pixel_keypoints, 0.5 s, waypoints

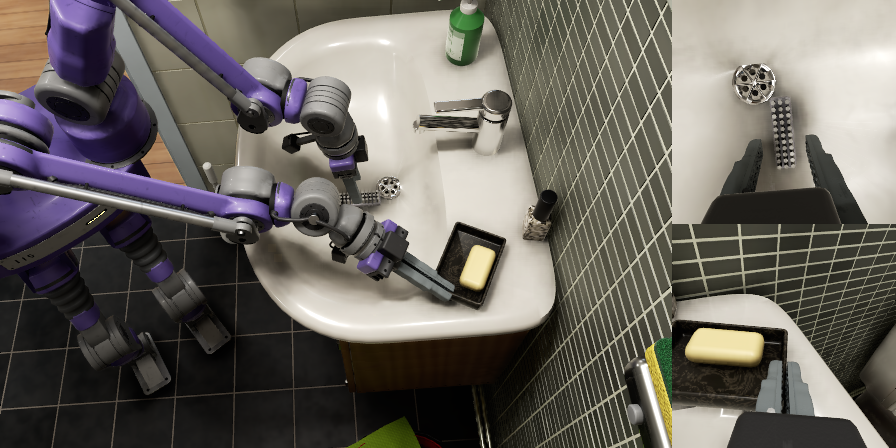R 165 101 953, 82 53 23, -42 81 -40, 3. L 36 -69 1149, 22 46 86, 4 88 -47, 39. Camera 1774, -6 -47 -88

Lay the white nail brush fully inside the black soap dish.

R544536500608589499604605501 L509403524522474523521435522
